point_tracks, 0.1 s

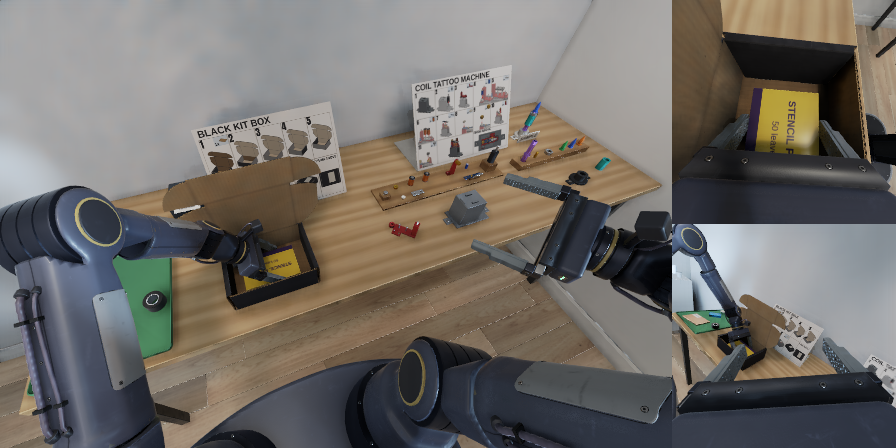R 248 -17 452, -80 -39 46, 51 -85 16, 110. L -167 109 819, 56 33 76, 35 73 -59, 99. Base. Camera 746, 0 -62 -78
0: (589.2, 245.2, 0.396)
1: (477.8, 248.3, 0.441)
2: (513.3, 177.3, 0.462)
10: (240.4, 251.0, 0.728)
11: (280.3, 280.2, 0.784)
12: (270.4, 245.6, 0.853)
base: (0.000, 0.000, 0.000)

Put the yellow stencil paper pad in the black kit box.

0: (589.0, 245.2, 0.396)
1: (477.7, 248.3, 0.441)
2: (513.3, 177.3, 0.462)
10: (242.1, 254.3, 0.740)
11: (281.7, 284.6, 0.793)
12: (271.0, 247.2, 0.869)
